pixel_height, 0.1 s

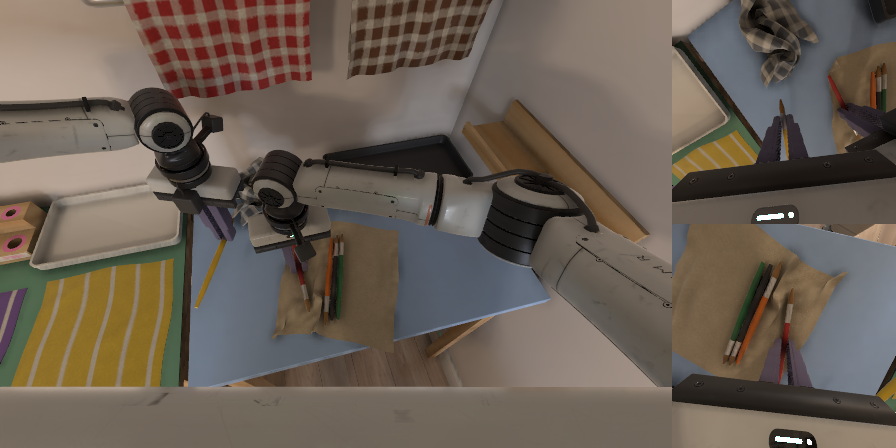R -78 557 275, -1 100 0, -96 -1 -26, 12. L -218 492 313, 0 100 0, 99 0 -14, 11. Base. Head 0 56. Camera 573, 0 83 56, 100 0 0

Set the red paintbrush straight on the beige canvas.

R298264016500500500493 L224232081500500500495 B500500500
